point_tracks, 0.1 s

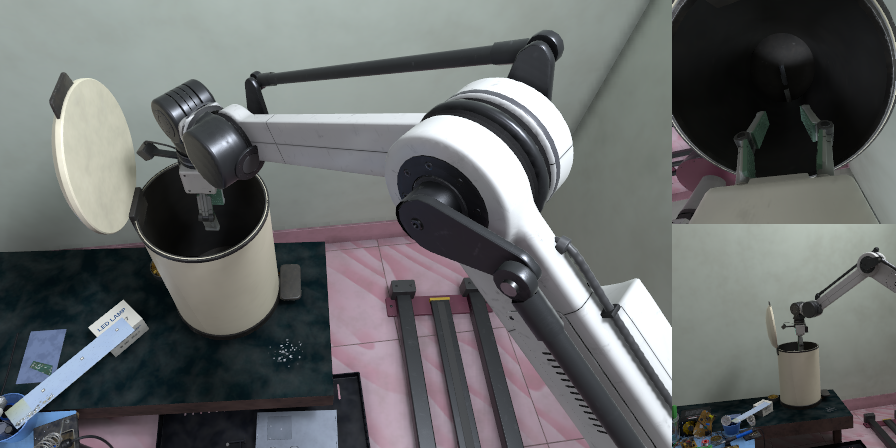R -232 -23 930, -3 59 81, 2 -81 59, 50. Camera 1315, 3 -59 -81
0: (201.6, 168.7, 0.833)
1: (210.7, 226.1, 0.909)
2: (216.7, 197.0, 0.950)

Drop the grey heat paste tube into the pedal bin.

0: (201.2, 166.1, 0.828)
1: (209.9, 226.1, 0.901)
2: (216.9, 192.9, 0.948)
